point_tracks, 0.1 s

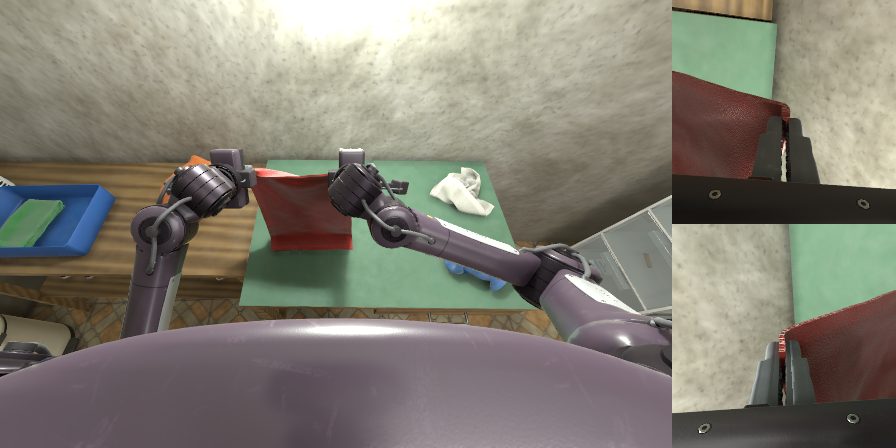R 29 -123 585, 0 -34 94, 0 94 34, 3. L -208 -123 584, 0 -35 94, 0 -94 -35, 3. Base. Head 0 60. Camera 779, 0 -50 -87
0: (350.6, 179.8, 0.473)
1: (347.6, 165.5, 0.582)
2: (347.4, 175.3, 0.589)
10: (225.0, 179.9, 0.472)
11: (245.3, 165.1, 0.580)
12: (246.6, 175.2, 0.589)
base: (0.000, 0.000, 0.000)
head: (-0.001, 1.048)

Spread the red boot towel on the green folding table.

0: (350.2, 179.1, 0.495)
1: (347.3, 166.1, 0.604)
2: (347.2, 174.4, 0.611)
10: (229.8, 178.6, 0.495)
11: (248.6, 165.8, 0.605)
12: (249.6, 174.2, 0.611)
head: (0.000, 1.047)
